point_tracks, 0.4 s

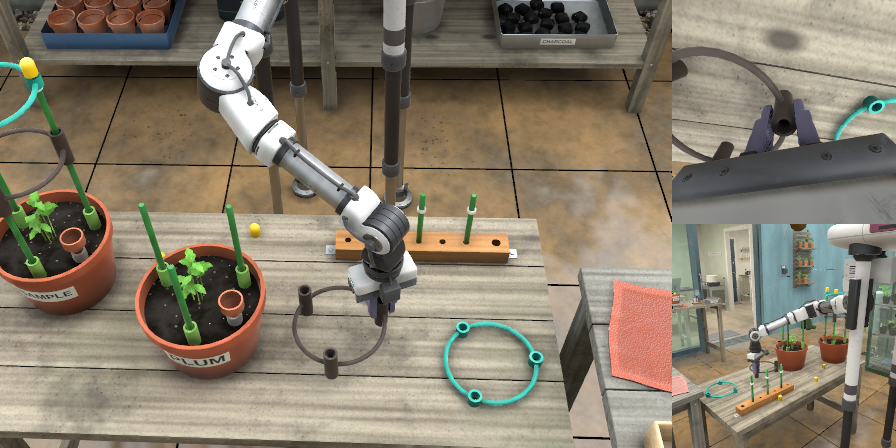R 83 153 1362, 3 65 76, 94 -27 20, 24. Base. Camera 1218, -3 -65 -76
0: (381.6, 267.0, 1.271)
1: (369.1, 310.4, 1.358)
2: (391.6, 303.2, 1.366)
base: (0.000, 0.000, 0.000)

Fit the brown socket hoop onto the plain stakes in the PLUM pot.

0: (370.0, 245.4, 1.195)
1: (360.5, 292.2, 1.282)
2: (378.7, 286.2, 1.289)
